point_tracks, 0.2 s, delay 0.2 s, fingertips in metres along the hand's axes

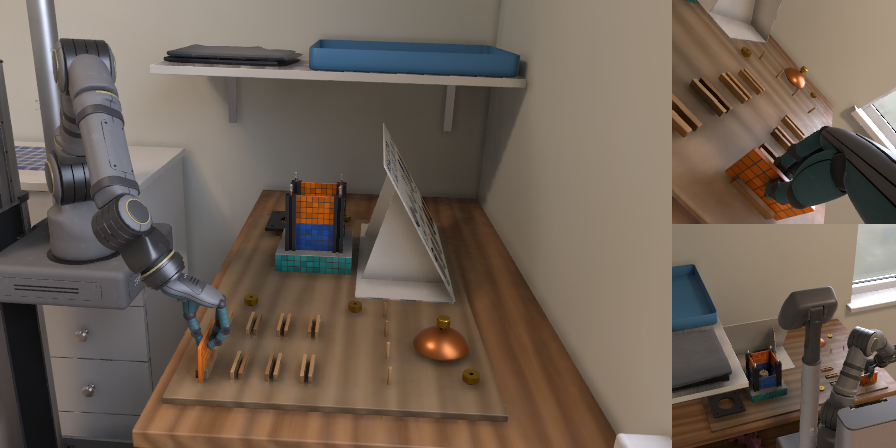R -197 174 922, -3 94 34, 100 4 -3, 3, tips 13 31 105, 21 47 106, 5 48 105. Base. Camera 1344, 3 -94 -34
0: (201.2, 265.6, 0.881)
1: (197.5, 337.7, 0.922)
2: (212.8, 338.4, 0.921)
3 thumb: (0.013, 0.031, 0.105)
4 index: (0.021, 0.047, 0.106)
5 middle: (0.005, 0.048, 0.105)
base: (0.000, 0.000, 0.000)

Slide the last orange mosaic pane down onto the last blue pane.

0: (200.8, 265.2, 0.880)
1: (198.2, 337.5, 0.922)
2: (211.3, 338.0, 0.921)
3 thumb: (0.013, 0.037, 0.103)
4 index: (0.020, 0.042, 0.105)
5 middle: (0.005, 0.046, 0.105)
